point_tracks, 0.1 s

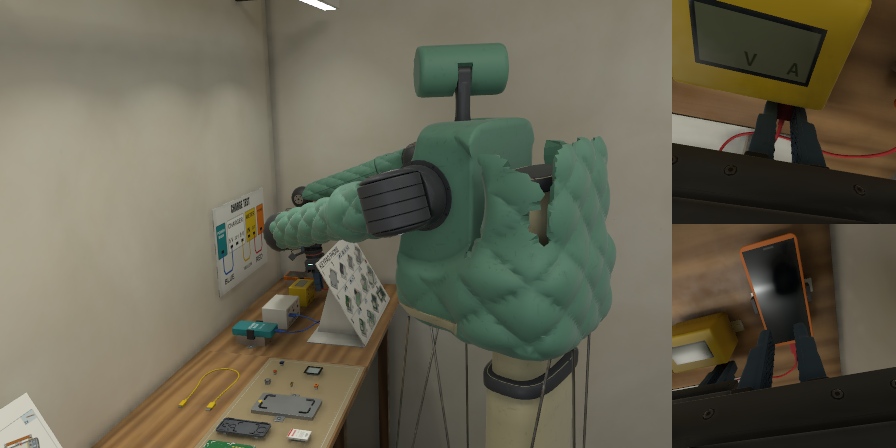R -125 97 2336, 3 97 23, 27 -23 93, 21. L -63 239 2205, 15 97 20, 27 -23 93, 15. Base. Camera 791, -3 -97 -23
0: (302.6, 218.2, 2.309)
1: (302.3, 248.5, 2.317)
2: (305.6, 245.8, 2.356)
10: (313.4, 255.6, 2.181)
11: (319.8, 284.3, 2.221)
12: (317.1, 287.4, 2.189)
base: (0.000, 0.000, 0.000)

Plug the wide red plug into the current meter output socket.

0: (302.5, 218.2, 2.309)
1: (302.2, 248.6, 2.317)
2: (305.6, 245.9, 2.356)
10: (311.7, 255.4, 2.183)
11: (317.3, 284.7, 2.216)
12: (315.7, 286.5, 2.198)
